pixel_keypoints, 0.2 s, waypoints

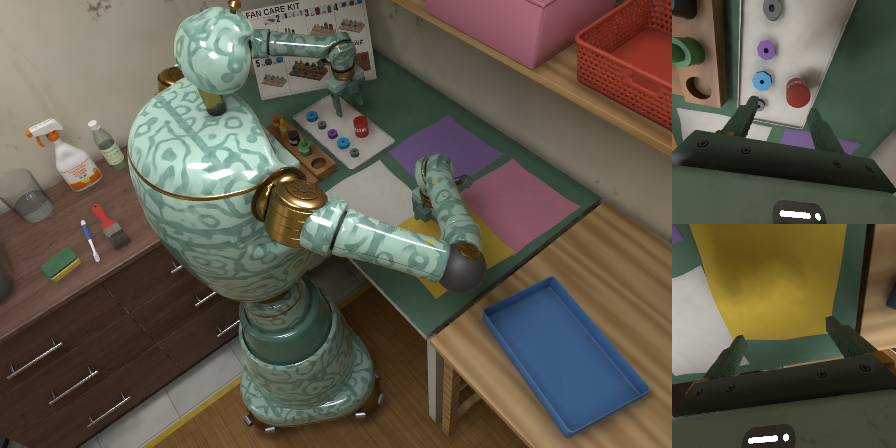R 248 12 1364, 14 60 79, 59 59 -56, 110. L 41 -362 1673, 15 61 78, 80 -54 27, 69. Base. Camera 1237, -14 -60 -79

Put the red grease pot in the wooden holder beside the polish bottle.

R597460500 L515278512532314511509335511 B500500500
